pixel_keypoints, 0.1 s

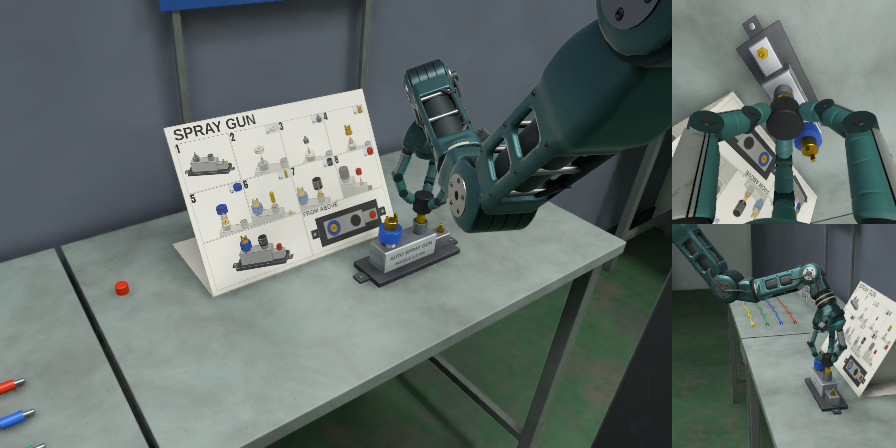R 162 -52 1042, -4 84 53, -41 47 -78, 31, tips 0 -23 152, 21 12 152, -20 11 152. Base. Camera 1498, 4 -84 -54

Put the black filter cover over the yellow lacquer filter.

R594368502589452496583465507t500510496i484495493m511494495 B500500500
